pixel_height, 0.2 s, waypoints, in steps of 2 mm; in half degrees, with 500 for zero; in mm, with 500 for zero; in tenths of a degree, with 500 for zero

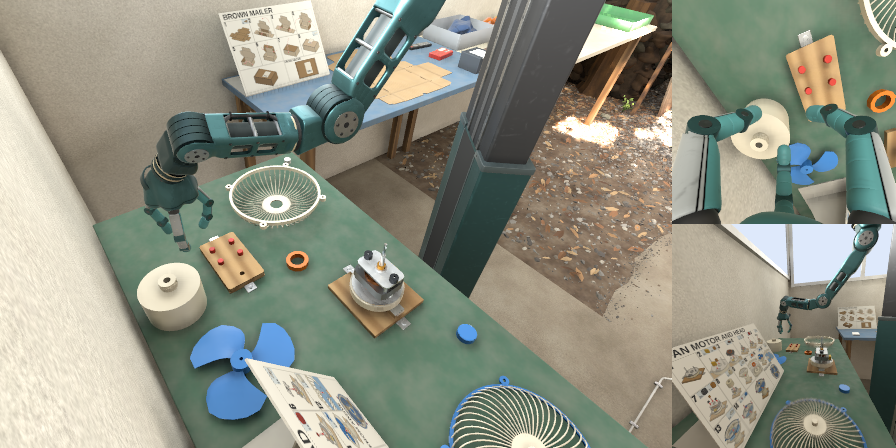R -282 555 538, 1 100 0, 97 -1 -23, 60, tips 0 -38 152, 33 19 152, -33 19 153. Base. Camera 1479, 3 69 72, 100 -5 0

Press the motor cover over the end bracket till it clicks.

R179241458500482500501t500500500i500500500m500500500
